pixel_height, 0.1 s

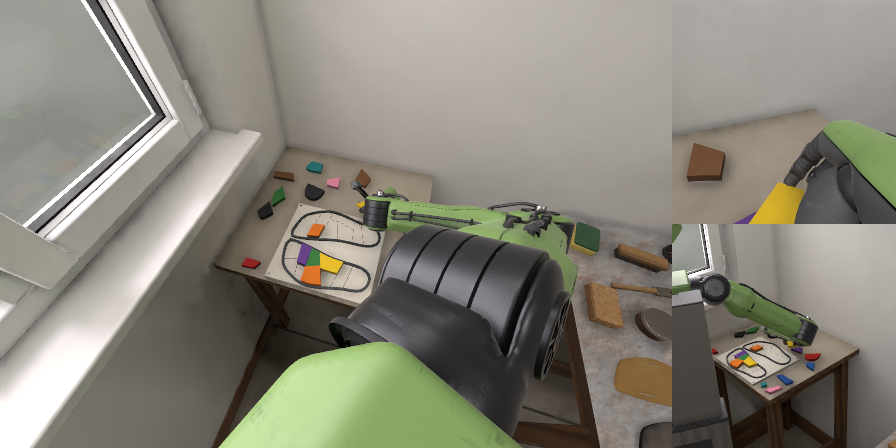R 114 640 515, -31 85 42, 82 1 58, 44, tips 15 5 124, 15 85 125, 7 43 71, -10 40 63. Base. Head -49 56. Camera 707, 0 82 57, 100 0 0

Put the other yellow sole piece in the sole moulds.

R362206068497476501485t500503500i500498500m500500500r500500500 B500500500
